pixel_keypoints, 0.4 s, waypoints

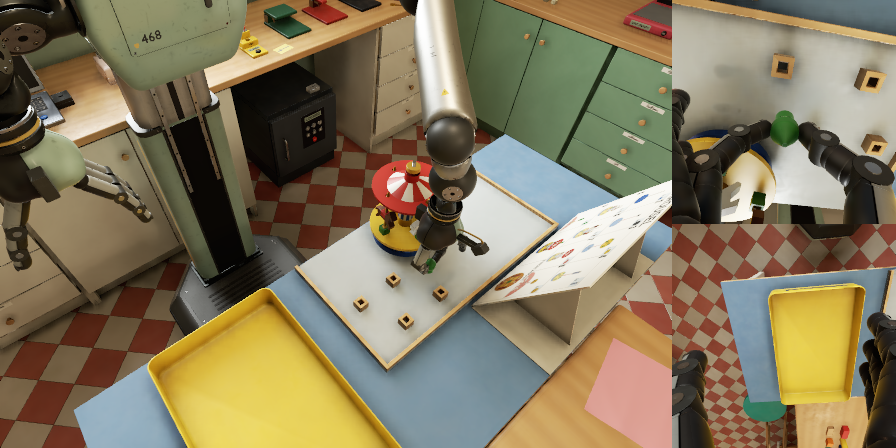R -331 7 550, 1 65 76, 78 -48 40, 126, tips 0 -75 145, 23 74 147, 0 74 147, -23 74 147. L 195 78 870, 2 66 75, -72 53 -44, 19, tips 0 20 145, 23 -80 144, 0 -17 147, -23 -86 142. Base. Camera 811, -2 -65 -76

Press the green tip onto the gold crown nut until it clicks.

R196400500t500500500i500500500m500500500r500500500 L619424435603498445611488438t500494498i500503501m500510497r500498498 B500500500
